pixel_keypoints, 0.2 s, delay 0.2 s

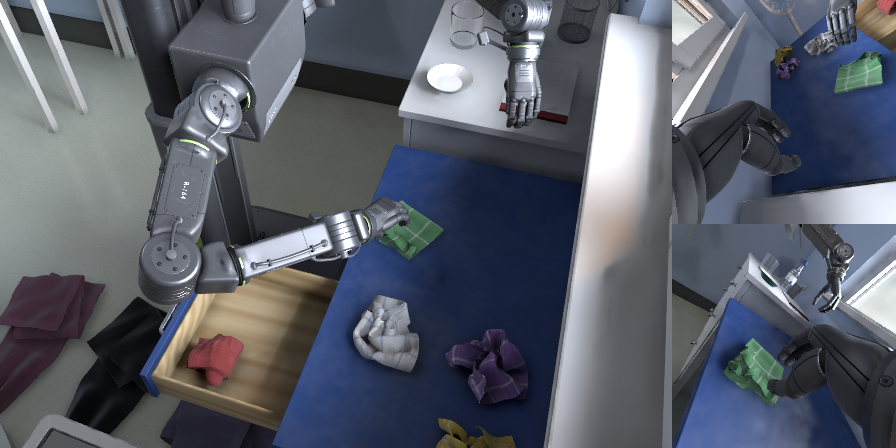R 101 3 1327, 28 38 88, 62 -77 14, 28, tips 13 19 105, 18 59 105, 3 60 106, -10 60 102, -23 62 92. L 363 -224 1374, 3 64 77, 2 -77 64, 28, tips 13 -19 105, 18 -60 105, 3 -60 105, -11 -60 103, -23 -62 92. Base. Camera 1217, -3 -64 -77

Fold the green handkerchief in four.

R535461501540514500557484501t500495500i500505500m500505500r500505500l500505500 L680272501668329502672355499t500506500i500494500m500495500r500494500l500494500 B500500500
